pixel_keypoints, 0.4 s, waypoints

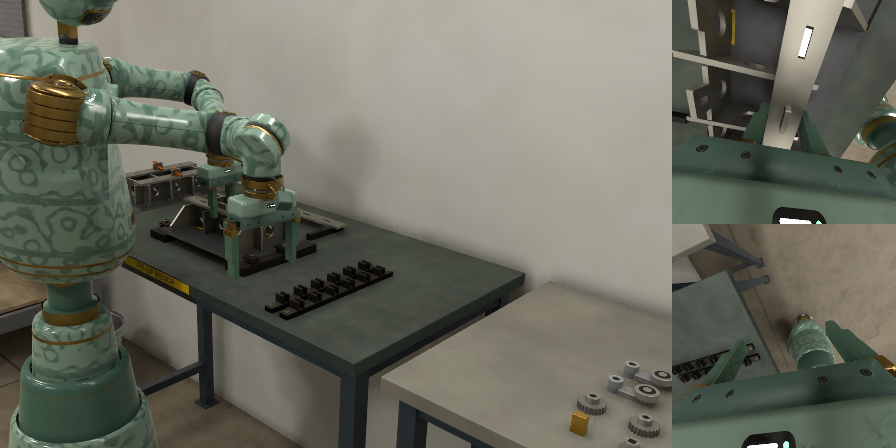R -125 65 1241, -3 95 32, -74 20 -64, 110. L -284 -33 1805, -3 95 32, -68 22 -70, 40. Base. Camera 650, 3 -95 -32

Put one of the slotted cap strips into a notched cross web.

R426454500 L385413501382483509389481494
